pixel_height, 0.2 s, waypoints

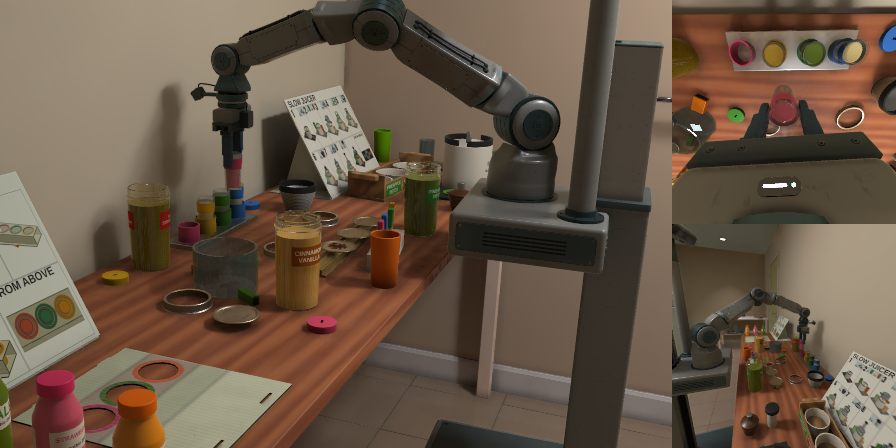R -223 384 1822, 0 100 1, 29 -1 96, 41. Base. Camera 569, 1 28 96, 100 -3 0

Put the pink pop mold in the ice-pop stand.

R210163181500503501496 B500500500
